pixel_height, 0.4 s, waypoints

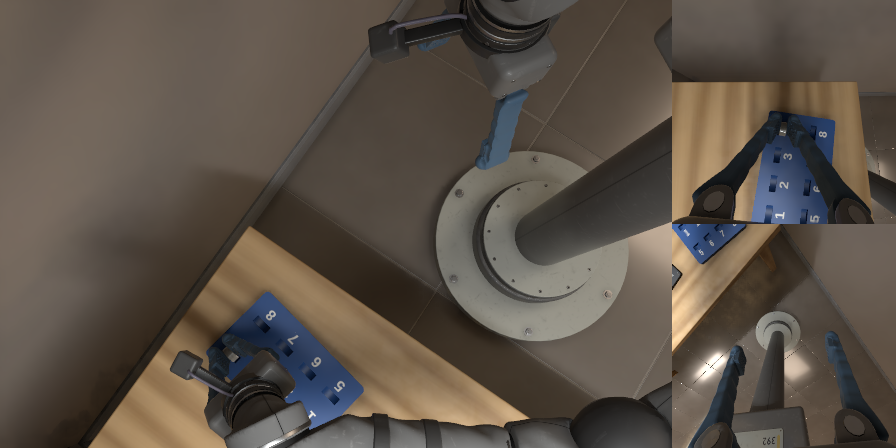R 126 586 244, 0 100 0, -39 0 92, 124. L -151 843 -14, -36 87 35, 70 0 71, 9. Camera 890, 0 98 19, 100 0 0

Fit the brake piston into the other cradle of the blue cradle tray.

R462096304 L251349059500500500498
